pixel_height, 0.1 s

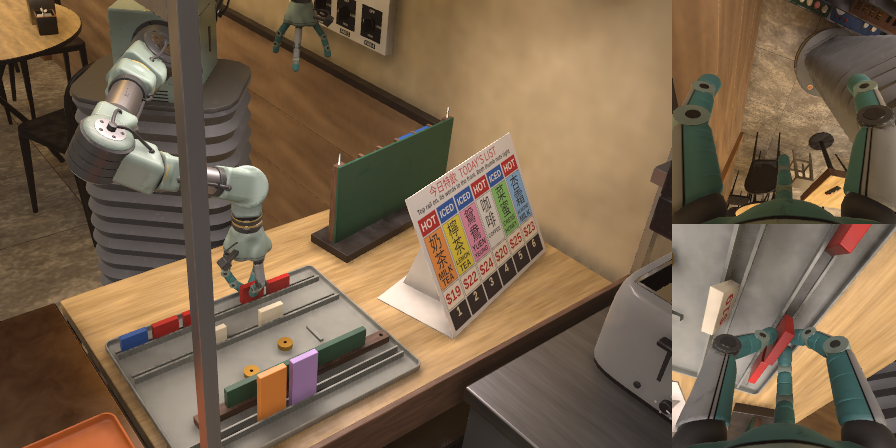R -134 925 1188, 0 100 1, -59 0 80, 14, tips 0 -17 146, 11 8 145, -12 8 145. L -64 686 1899, 0 100 0, -9 0 -100, 142, tips 0 82 147, 71 -41 147, -71 -41 147. Base. Camera 974, 3 54 84, 100 -5 0

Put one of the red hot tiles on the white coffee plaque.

R249262105500500500487t500505498i498497498m502497499 L299055288500500500500 B500500500
